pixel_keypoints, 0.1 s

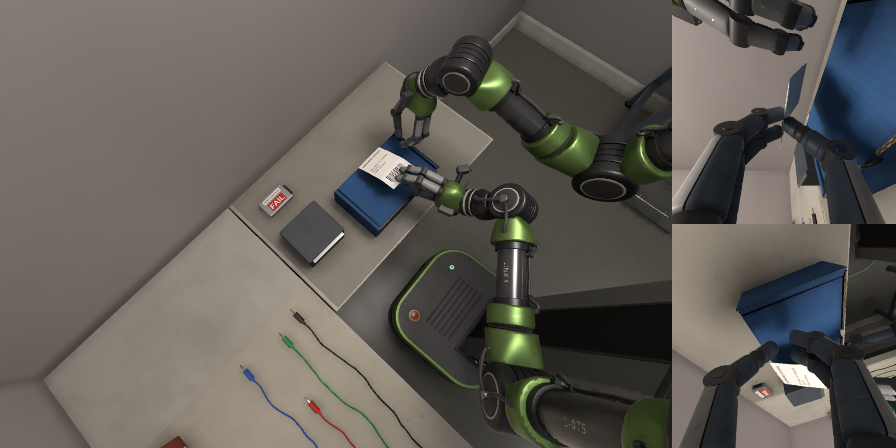R 163 -212 796, -11 53 84, 54 74 -39, 12, tips 0 -15 145, 12 14 147, -12 14 146. L 156 -108 761, -88 -42 21, 7 31 95, 0, tips 0 6 144, 12 -7 146, -12 -7 146. Base. Camera 847, -3 -28 -96

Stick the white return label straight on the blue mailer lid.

R582305500563364498569374502t500499500i500499500m500500500 L616459500566430501567424501t500494497i500505498m500505498 B500500500
